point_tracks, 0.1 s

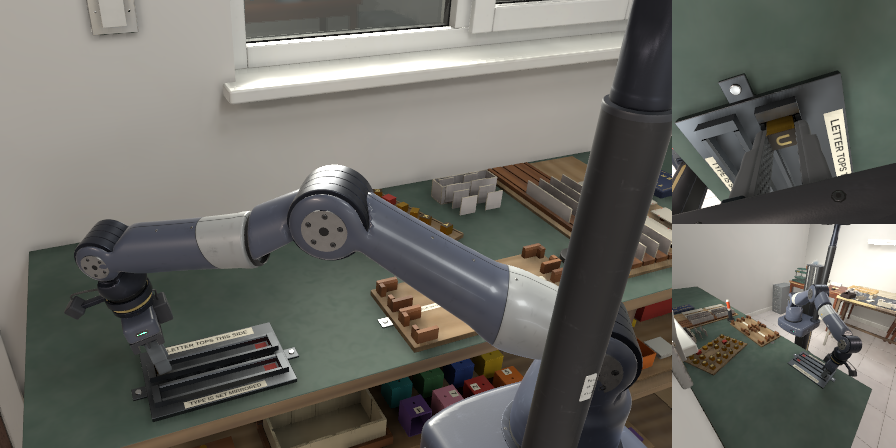R -281 218 996, 18 81 56, -38 -47 80, 23. Base. Camera 728, 1 -86 -50
0: (133.2, 303.4, 0.929)
1: (162.5, 366.9, 0.979)
2: (158.5, 349.7, 1.013)
base: (0.000, 0.000, 0.000)

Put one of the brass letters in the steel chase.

0: (131.7, 304.7, 0.929)
1: (160.0, 363.4, 0.988)
2: (158.1, 355.4, 1.004)
